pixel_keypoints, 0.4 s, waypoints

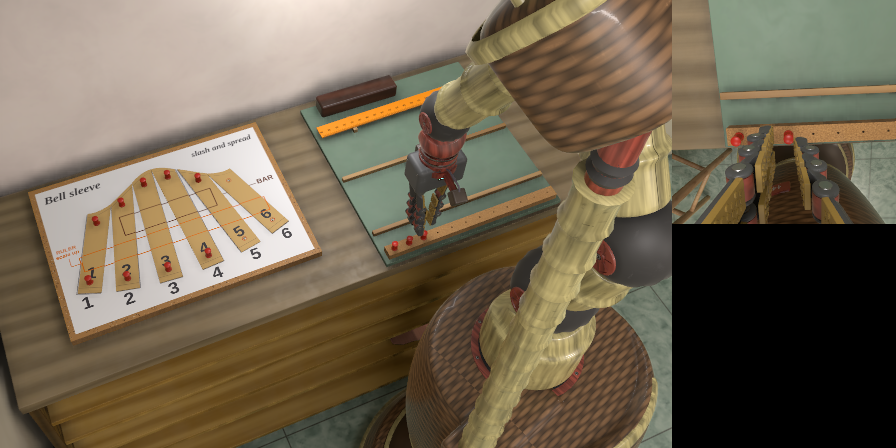R 162 -11 1474, -3 57 82, 91 -32 26, 19. Base. Camera 1291, 3 -57 -82

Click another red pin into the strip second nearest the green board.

R598434503580498503599488503 B500500500
